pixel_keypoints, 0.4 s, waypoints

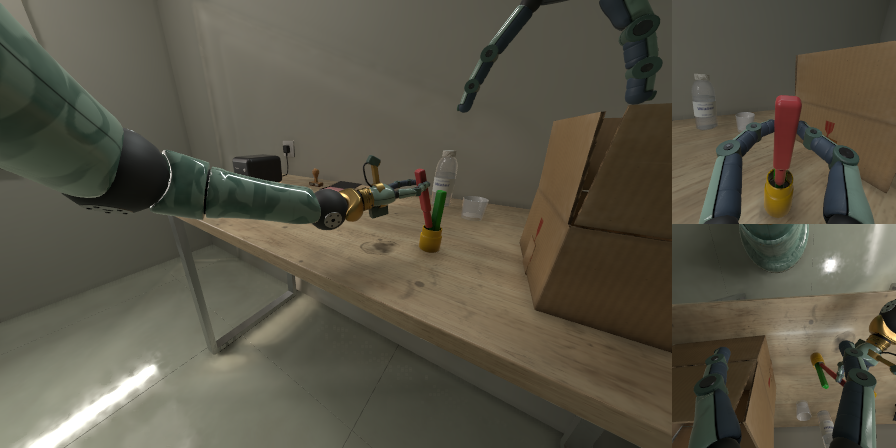R 153 -97 168, 0 93 37, -81 -22 55, 83, tips 0 -50 96, 0 49 97. L 148 -71 396, 94 -28 19, 28 34 -90, 12, tips 0 13 96, 0 -10 96. Camera 1039, 0 -93 -38

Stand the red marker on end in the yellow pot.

R775070498808295500625315500 L522466504588445523581441494t500484492i500523487
